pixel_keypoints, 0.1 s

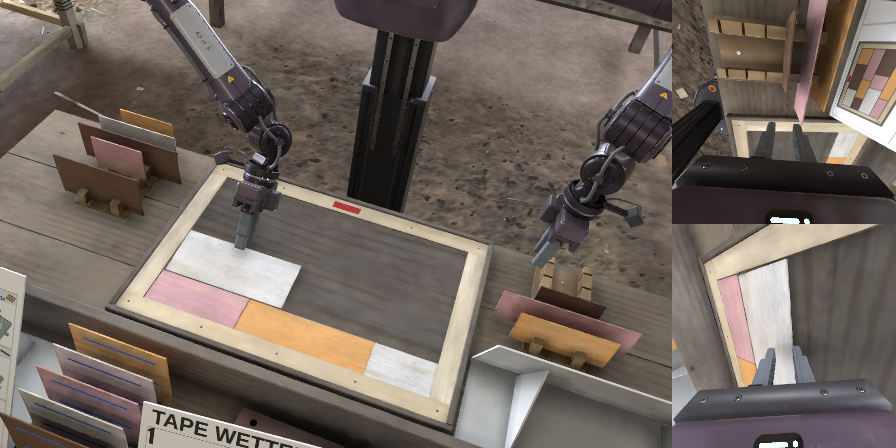R -180 34 1252, -27 94 20, 21 -15 97, 24. L 365 54 1140, -28 67 68, -32 61 -73, 24. Base. Camera 979, 9 -68 -73

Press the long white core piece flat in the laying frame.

R423435501405525501413519501 L738474500 B500500500
